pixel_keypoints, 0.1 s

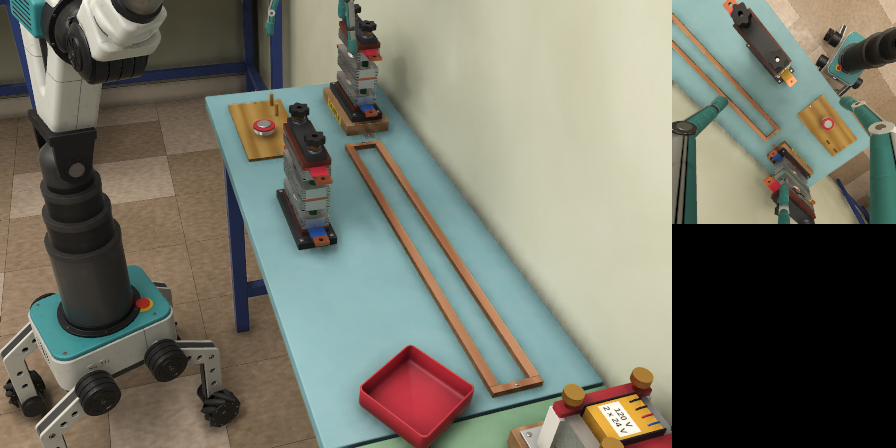R -27 -359 1288, -4 79 62, -59 -51 62, 175, tips 0 -95 200, 82 47 200, -82 47 200. Camera 828, 4 -79 -61

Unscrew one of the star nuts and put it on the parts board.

R485132492507249494460196491t500512500i490494500m510494500
